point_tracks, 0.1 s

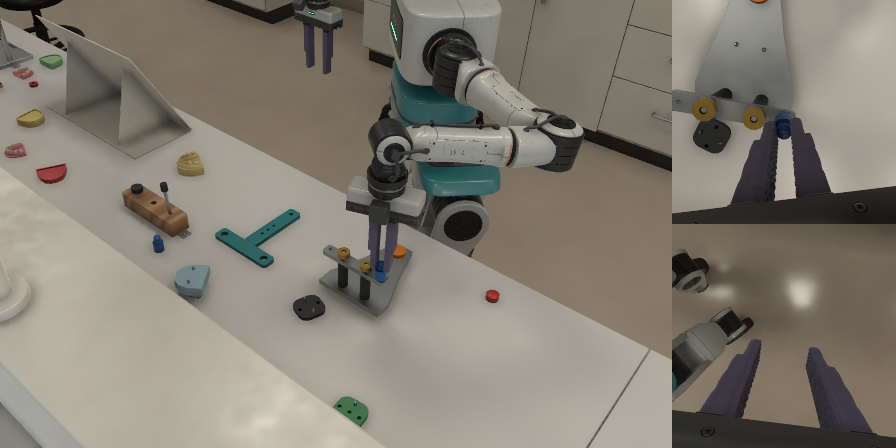R -47 -428 1811, -1 78 62, -75 -42 51, 49. L 84 70 1242, -1 78 62, 93 23 -27, 15. Base. Camera 966, 1 -78 -62
0: (317.3, 21.4, 1.736)
1: (327.2, 68.3, 1.794)
2: (308.3, 60.7, 1.829)
10: (384.0, 209.4, 1.168)
11: (389.3, 263.3, 1.237)
12: (371.5, 258.8, 1.247)
base: (0.000, 0.000, 0.000)

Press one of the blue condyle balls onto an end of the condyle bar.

0: (317.2, 21.5, 1.736)
1: (327.1, 68.4, 1.793)
2: (308.2, 60.8, 1.828)
10: (383.6, 213.1, 1.173)
11: (385.3, 265.6, 1.244)
12: (374.9, 262.9, 1.250)
